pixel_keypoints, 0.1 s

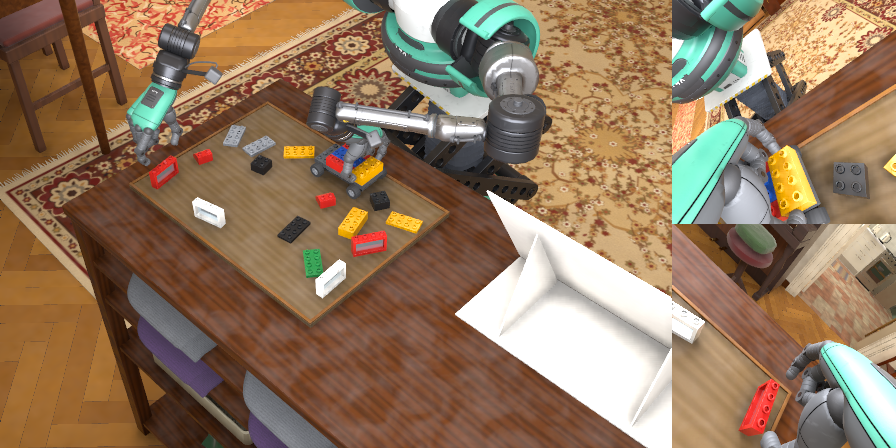R -347 -142 1675, -1 72 70, -58 57 -59, 41, tips 16 9 116, 15 85 118, 6 44 75, -10 40 66, -21 39 60. L 59 -107 1669, 0 72 69, -66 52 -54, 42, tips 14 -7 115, 15 -84 116, 6 -45 62, -10 -43 56, -22 -42 51. Base. Camera 1969, -1 -71 -70

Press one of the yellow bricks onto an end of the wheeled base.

R316319500337379501313406499t500500500m500500500r500500500l500500500 L530342498520426499538405497t500500503i500500503m500500500r500500500l501501500 B500500500
